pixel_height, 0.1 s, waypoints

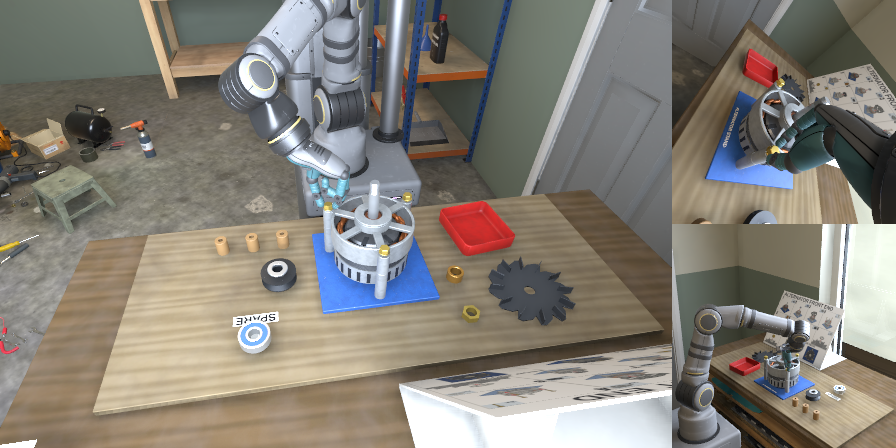R -17 396 495, -1 100 1, 96 1 -29, 6, tips 13 25 105, 13 50 105, 5 37 53. Base. Camera 527, -1 67 74, 100 1 0

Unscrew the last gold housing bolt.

R328200134499622500508t501495499i500506500m500500503 B500500500
